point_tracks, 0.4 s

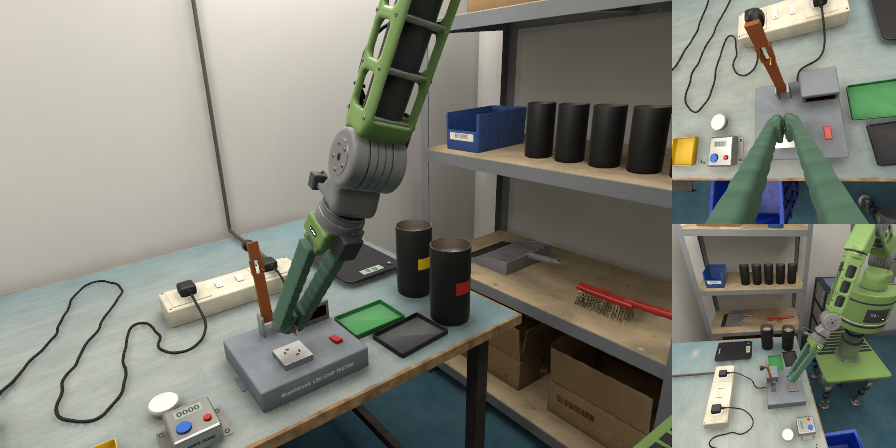R -73 154 760, -35 73 59, 81 -8 58, 0. Camera 502, -7 -94 -33
0: (314.0, 267.5, 0.689)
1: (285.4, 317.3, 0.755)
2: (295.8, 314.9, 0.766)

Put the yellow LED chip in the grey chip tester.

0: (307.1, 275.7, 0.688)
1: (279.2, 323.9, 0.755)
2: (290.0, 321.8, 0.766)
